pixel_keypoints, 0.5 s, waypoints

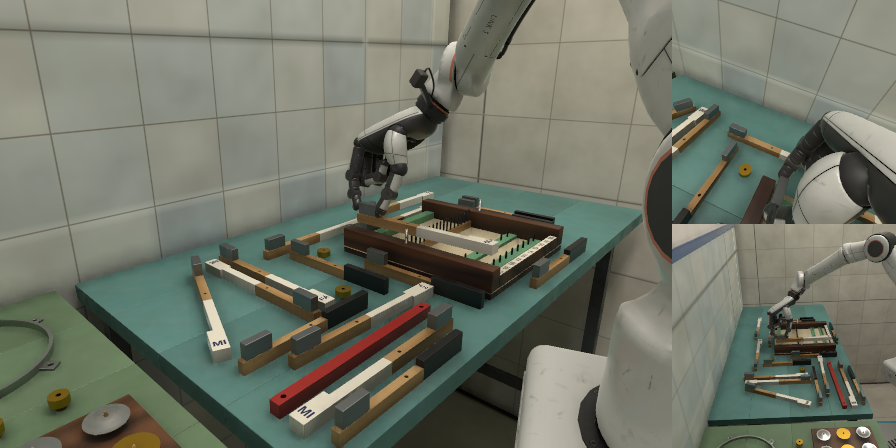R 64 -42 911, -20 98 3, -73 -17 66, 20, tips 22 38 177, 21 95 178, 9 63 93, -15 59 82, -31 59 75. Base. Camera 350, -1 -95 -31

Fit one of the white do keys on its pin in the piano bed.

R545383504538476510528473499t501507498i500494500m500499500r500500500l501500500
